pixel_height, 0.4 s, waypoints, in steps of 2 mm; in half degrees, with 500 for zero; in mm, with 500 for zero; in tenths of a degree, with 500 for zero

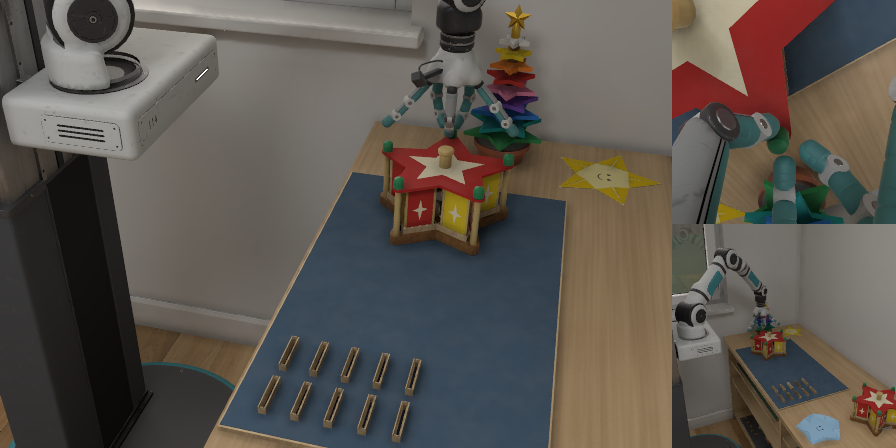R 210 656 1346, 0 100 0, 18 0 98, 24, tips 0 -20 146, 111 -37 130, 12 16 147, -11 16 146, -113 -37 129. Base. Camera 1561, 0 54 84, 100 0 0

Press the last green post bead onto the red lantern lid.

R452118459500500500485t500507500i501500499m495493500r505493500l500501501
